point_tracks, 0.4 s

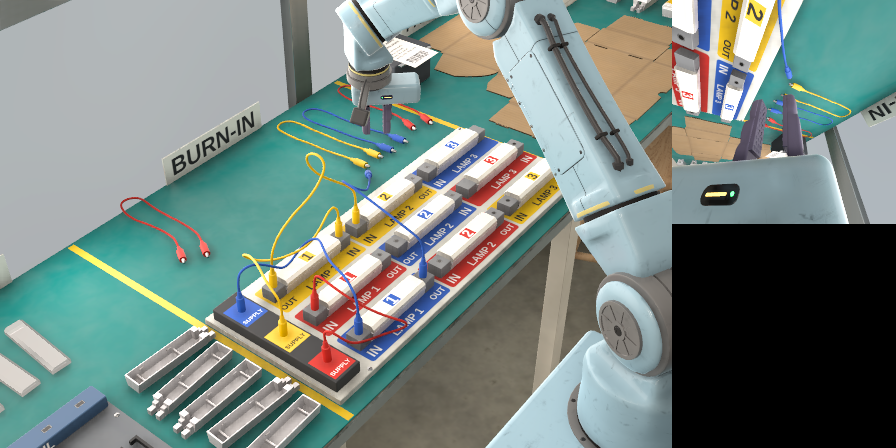R 55 -158 1540, 4 73 68, -100 5 -1, 21. Base. Camera 1750, -4 -79 -61
0: (368.1, 61.5, 1.458)
1: (381.6, 123.9, 1.540)
2: (356.4, 125.3, 1.539)
base: (0.000, 0.000, 0.000)

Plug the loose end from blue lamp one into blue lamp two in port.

0: (364.9, 104.7, 1.516)
1: (375.1, 155.9, 1.610)
2: (351.4, 158.7, 1.606)
